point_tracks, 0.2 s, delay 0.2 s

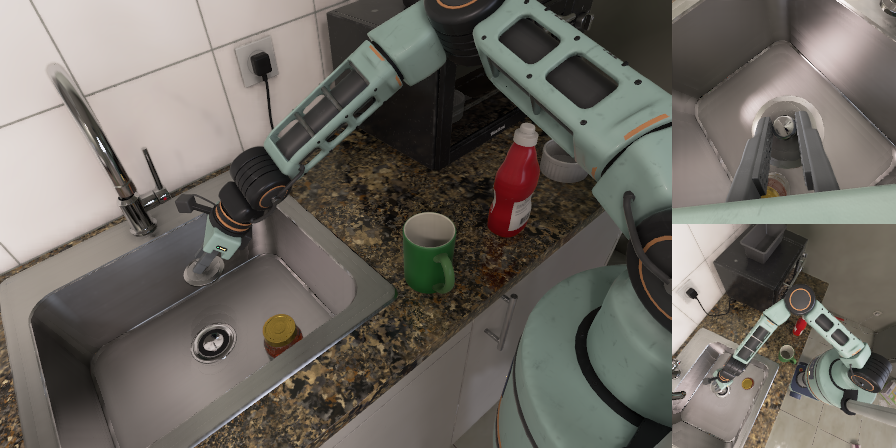R -253 77 788, -59 64 49, -12 -67 73, 21. Camera 801, -11 -72 -68
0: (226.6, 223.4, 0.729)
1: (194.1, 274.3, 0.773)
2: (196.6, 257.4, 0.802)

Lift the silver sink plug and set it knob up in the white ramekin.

0: (268.9, 183.0, 0.675)
1: (232.1, 229.2, 0.739)
2: (235.1, 221.0, 0.753)
